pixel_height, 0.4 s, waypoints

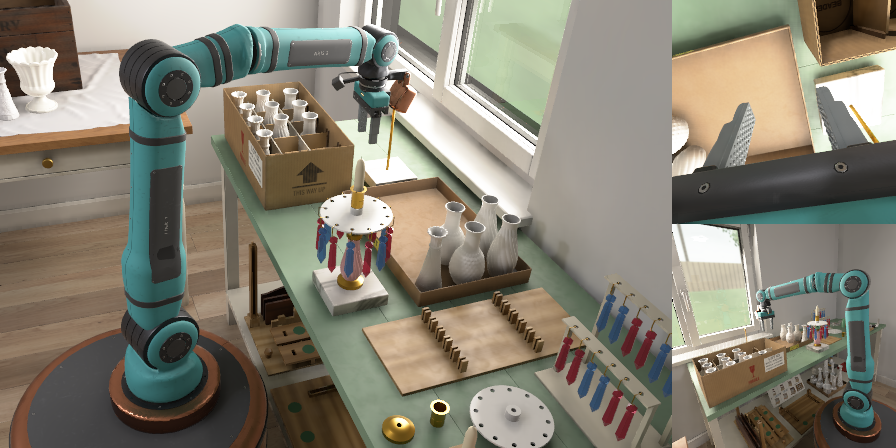R 124 748 1556, 0 100 1, -36 -1 93, 58. Base. Camera 962, 3 55 83, 100 -6 0

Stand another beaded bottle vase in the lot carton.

R416160214499500500511
